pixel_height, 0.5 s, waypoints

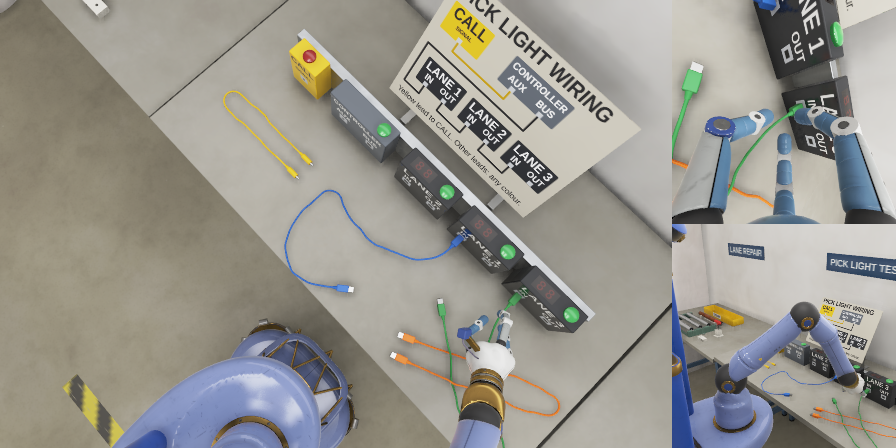R 331 1044 -30, 35 65 68, 92 -38 -11, 29, tips 0 -22 147, 20 11 146, -19 12 147. Base. Camera 1143, -1 98 17, 100 1 0

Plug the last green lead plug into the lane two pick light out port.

R463336085497450501501t500500500i500500500m500500500
